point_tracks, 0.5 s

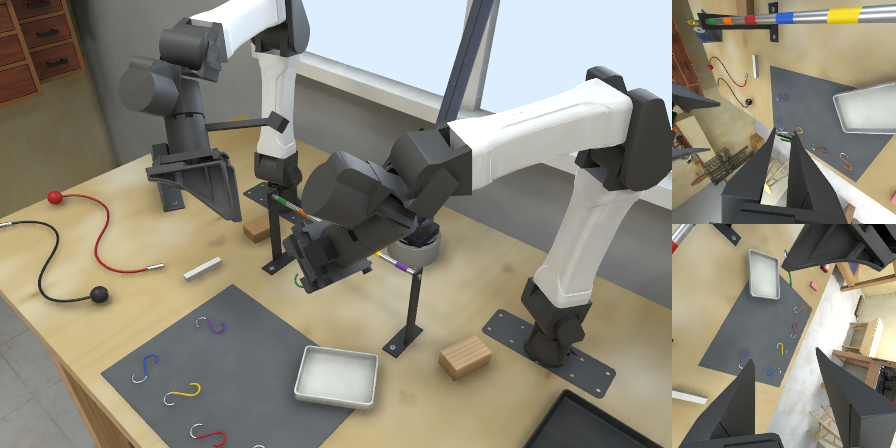R -147 -16 754, 18 98 -2, 6 -3 -100, 75. L -25 55 728, -63 41 66, 44 89 -13, 21. Camera 1516, 1 -79 -61
0: (217.4, 129.5, 0.756)
1: (236.3, 213.5, 0.801)
2: (227.2, 210.2, 0.706)
10: (375.8, 227.5, 0.649)
11: (323.4, 276.0, 0.726)
12: (310.5, 249.6, 0.731)

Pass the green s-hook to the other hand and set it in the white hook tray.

0: (215.6, 123.9, 0.764)
1: (236.2, 206.6, 0.811)
2: (228.3, 203.3, 0.717)
10: (409.7, 288.2, 0.670)
11: (357.4, 335.5, 0.740)
12: (355.0, 315.4, 0.758)
